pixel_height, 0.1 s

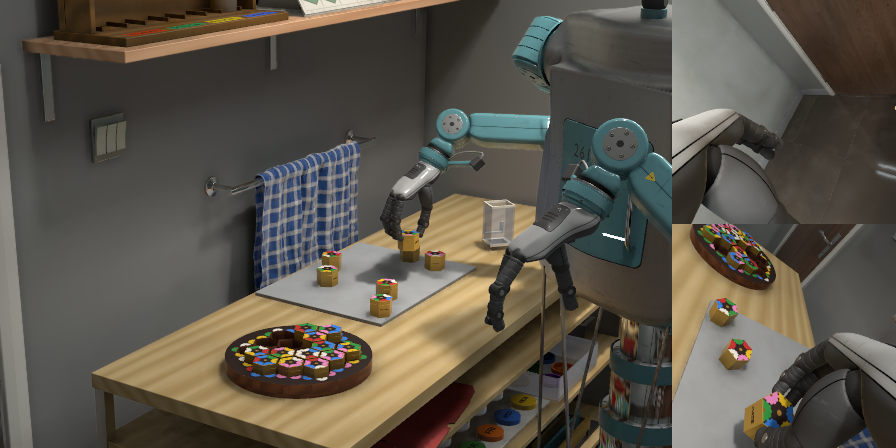R 145 659 2092, -2 100 -1, -88 -2 -48, 32, tips 15 24 124, 21 71 125, 4 71 126. L 247 509 1298, 0 100 0, 89 0 46, 96, tips 15 12 123, 21 -106 124, 4 -106 125. Base. Camera 767, 0 29 96, 100 0 0

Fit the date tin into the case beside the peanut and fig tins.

R399238110500475500485t501514497i500491498m500495499 L532308258 B500500500
